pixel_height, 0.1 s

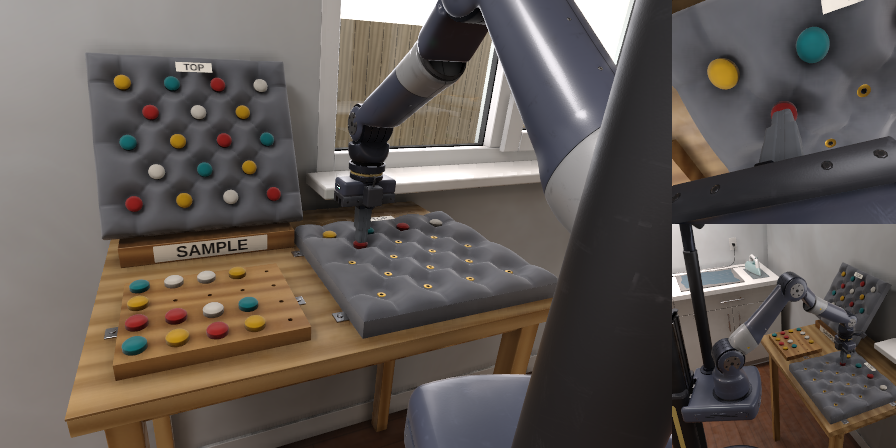R 66 328 766, -1 100 0, 93 1 37, 0. Base. Camera 359, 2 37 93, 100 -5 0

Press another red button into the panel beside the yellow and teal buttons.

R358228046500500500540 B500500500
